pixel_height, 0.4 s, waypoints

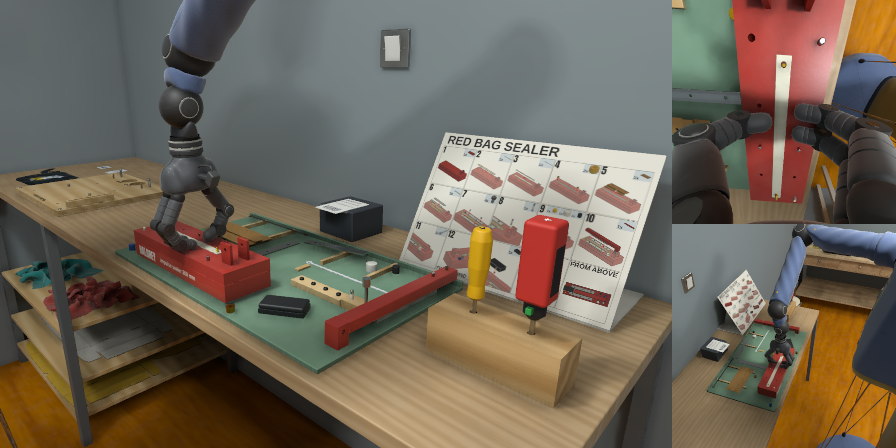R -271 334 927, 2 100 2, -70 3 -71, 24, tips 0 -26 159, 15 21 160, -15 21 160. Camera 406, 0 30 95, 100 0 0

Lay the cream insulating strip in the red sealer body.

R196239079500500500498t500502500i500501500m500501500
